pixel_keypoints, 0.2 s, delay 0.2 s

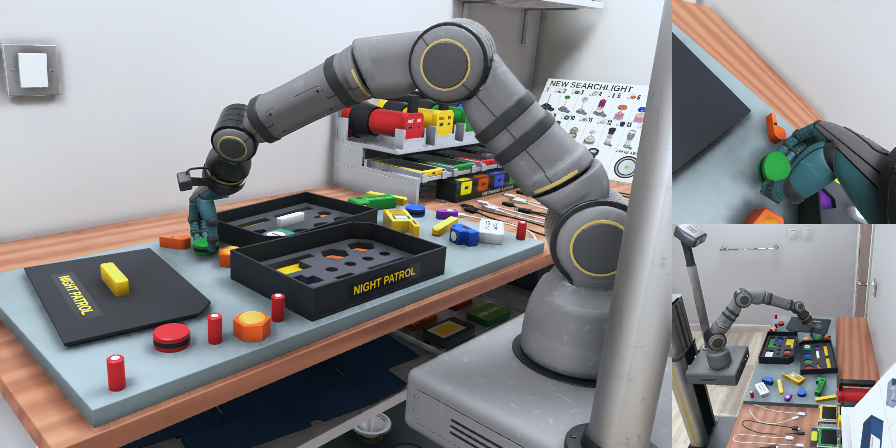R -209 28 983, -4 96 28, -53 -26 81, 36, tips 12 14 105, 18 63 105, 4 63 105. Base. Camera 360, 4 -96 -29

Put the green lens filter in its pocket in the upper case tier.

R391371509396486516387477502t501514498i499491499m500495499 B500500500
